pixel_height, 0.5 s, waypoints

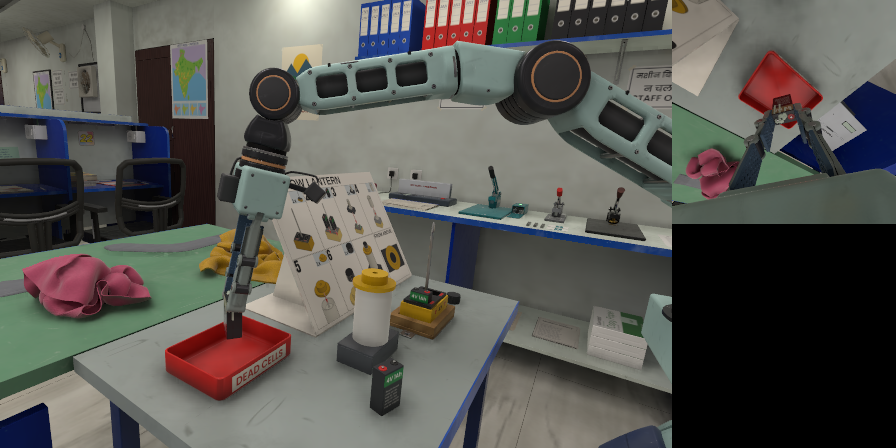R -135 219 526, -19 98 -7, 39 1 -92, 35. Base. Camera 337, 1 21 98, 100 -6 0

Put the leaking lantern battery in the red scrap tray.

R233292115500502500491
